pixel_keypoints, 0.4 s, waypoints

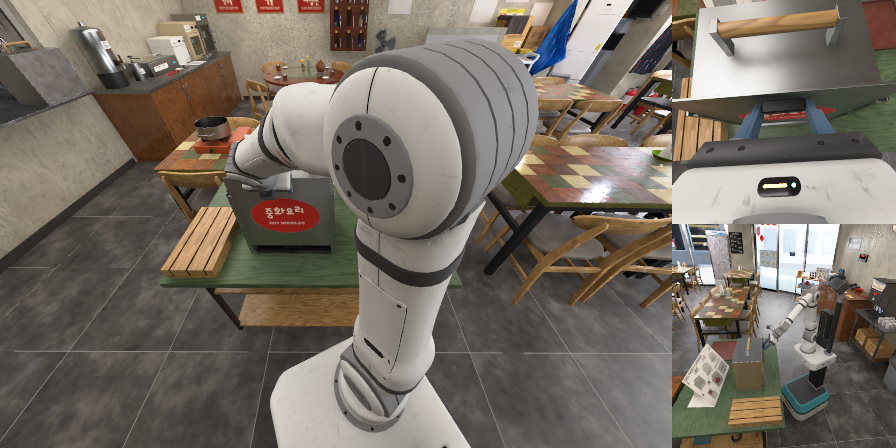R -169 -101 655, 0 6 100, 100 0 0, 60. Base. Head -25 45. Camera 713, 0 -71 -71

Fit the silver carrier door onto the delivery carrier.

R432451551433464542455463541 B500500500 E501500
